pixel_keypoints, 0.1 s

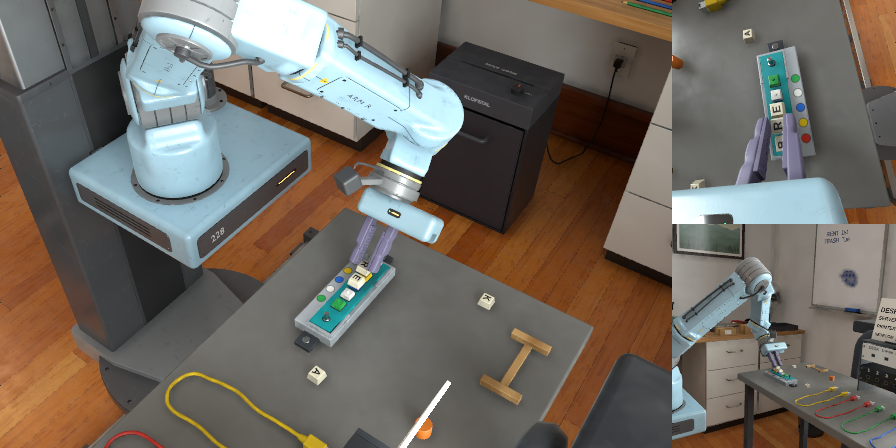R 33 42 903, -41 91 10, -81 -41 42, 15. Camera 1529, 0 -72 -69

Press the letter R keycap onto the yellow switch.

R563422501534554503517540499
